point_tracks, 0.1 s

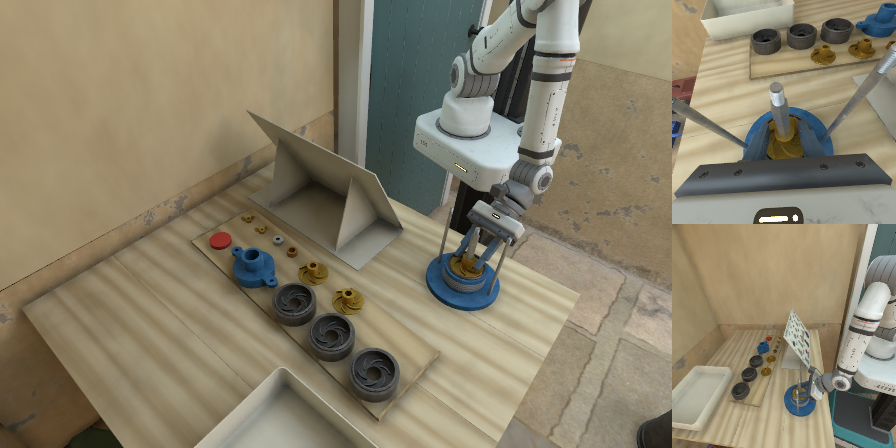R 297 76 948, -58 81 8, -65 -51 57, 40. Base. Camera 778, 0 -74 -67
0: (500.9, 213.4, 0.939)
1: (479.5, 264.9, 0.931)
2: (457.2, 249.8, 0.965)
base: (0.000, 0.000, 0.000)

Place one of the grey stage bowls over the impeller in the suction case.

0: (504.9, 205.8, 0.932)
1: (483.4, 257.6, 0.924)
2: (460.8, 242.7, 0.958)
